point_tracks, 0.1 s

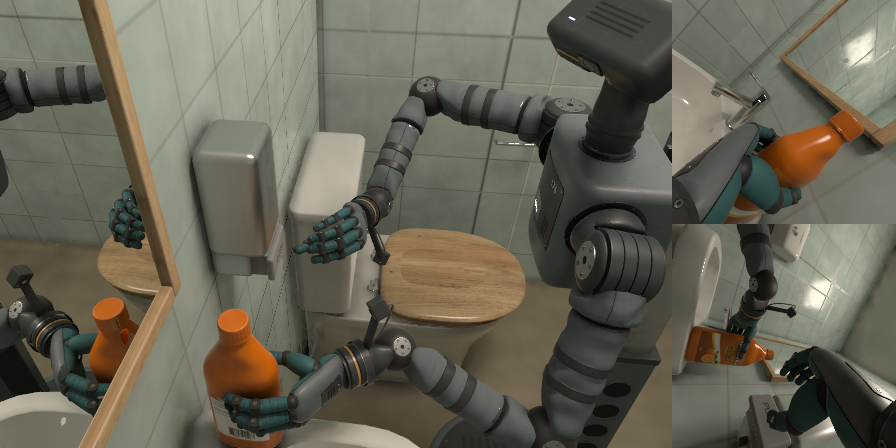R -43 46 904, -87 32 -38, 42 10 -90, 52, tips 15 13 125, 21 80 125, 4 80 125, -12 81 122, -27 83 110. L -126 209 742, -98 -13 16, 21 -60 77, 54, tips 15 -13 124, 20 -82 125, 4 -82 125, -13 -82 122, -28 -81 109. Camera 1696, 0 -77 -64
0: (370.4, 227.6, 0.949)
1: (300.6, 247.9, 0.936)
2: (317.3, 254.1, 0.872)
3: (0.015, 0.013, 0.125)
4: (0.021, 0.080, 0.125)
5: (0.004, 0.080, 0.125)
6: (-0.012, 0.081, 0.122)
7: (-0.027, 0.083, 0.110)
10: (328.7, 393.3, 0.723)
11: (250.8, 356.0, 0.771)
12: (232.4, 401.0, 0.714)
13: (0.015, -0.013, 0.124)
14: (0.020, -0.082, 0.125)
15: (0.004, -0.082, 0.125)
16: (-0.013, -0.082, 0.122)
17: (-0.028, -0.081, 0.109)

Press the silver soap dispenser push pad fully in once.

0: (370.5, 227.4, 0.949)
1: (300.7, 247.7, 0.937)
2: (317.3, 254.0, 0.872)
3: (0.015, 0.014, 0.125)
4: (0.021, 0.081, 0.125)
5: (0.004, 0.081, 0.125)
10: (329.1, 393.3, 0.723)
11: (249.5, 360.5, 0.765)
12: (234.8, 396.3, 0.720)
13: (0.020, -0.060, 0.108)
14: (0.020, -0.054, 0.120)
15: (0.004, -0.067, 0.122)
16: (-0.013, -0.076, 0.121)
17: (-0.028, -0.079, 0.110)
